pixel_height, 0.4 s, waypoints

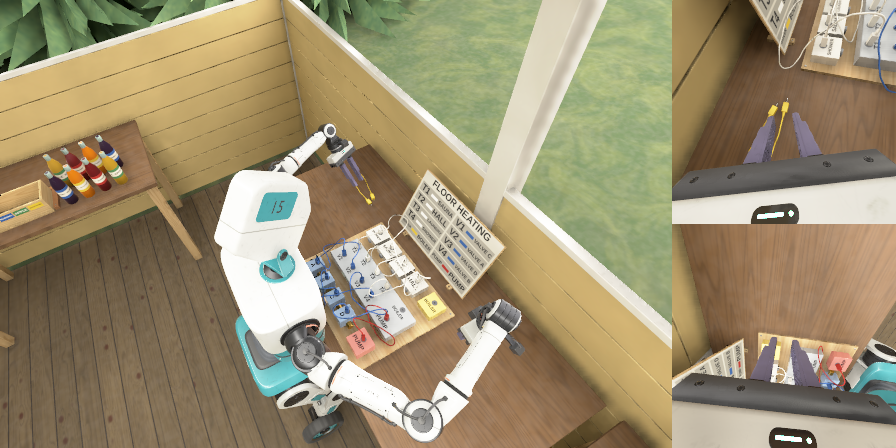R 293 1141 428, -11 97 22, -88 1 -47, 27. L -12 1277 1185, 45 82 -36, -63 0 -78, 33. Base. Camera 1383, -7 80 60, 100 8 0

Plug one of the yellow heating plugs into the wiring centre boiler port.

R466331242 L365195027500500500479 B500500500
